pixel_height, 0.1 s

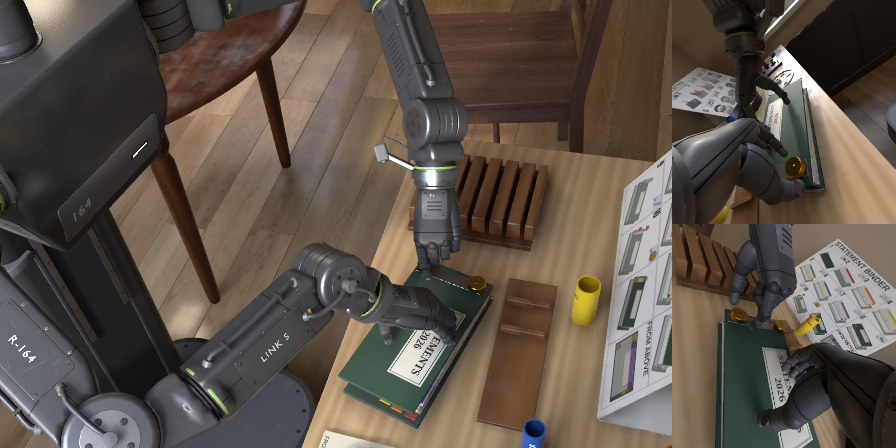R -1 861 601, 0 100 0, 97 0 23, 59, tips 16 7 105, 18 78 105, 1 78 106, -11 78 102, -23 79 90. L 30 854 720, 0 100 0, 10 0 99, 22, tips 15 -15 104, 13 -63 105, 6 -37 55, -8 -35 48, -18 -34 43. Base. Camera 915, -9 72 68, 99 12 0

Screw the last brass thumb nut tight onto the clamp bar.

R410320086500500501506t497494499i500500500m501500499r500500500l500500500 L428237101500500500508t499505500i500495500m500500505r500501503l500500502 B500500500
